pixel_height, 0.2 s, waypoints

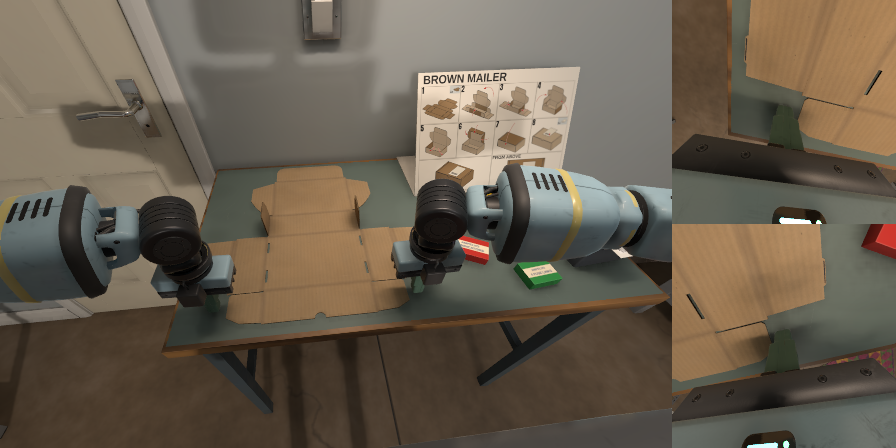R 162 486 287, 6 100 1, 99 -6 10, 0. L -232 484 244, -5 100 -1, 99 5 11, 0. Base. Head -6 47. Camera 503, 0 73 68, 100 0 0

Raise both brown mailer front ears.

R415286008500500500501 L214306010499500500501 B500500500
